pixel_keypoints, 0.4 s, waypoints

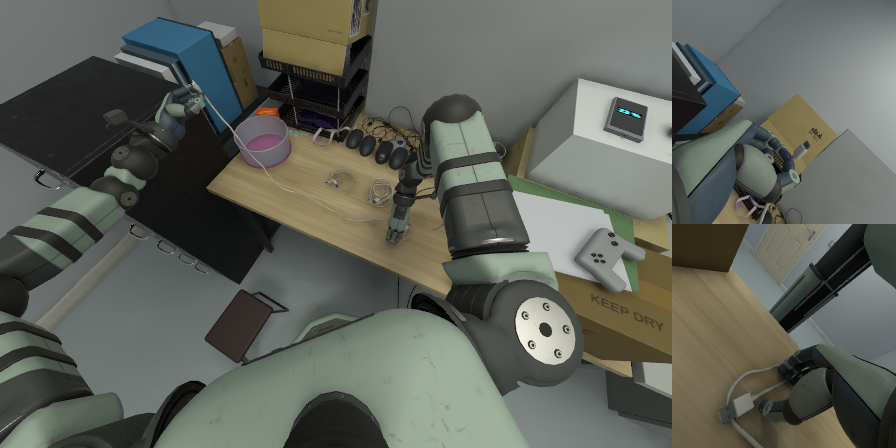R 206 32 752, 7 52 85, -37 81 -46, 40, tips 13 13 104, 17 66 105, 3 66 105, -10 66 102. L -282 -281 480, 90 -43 0, 38 82 -43, 0, tips 14 -32 91, 16 -42 92, 5 -38 53, -8 -36 47. Camera 1442, 0 -48 -88

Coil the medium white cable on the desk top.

R567483503565503502554525502t500500500i500500500m500500500r500500500 L319341505t503484490i503514490r500501501
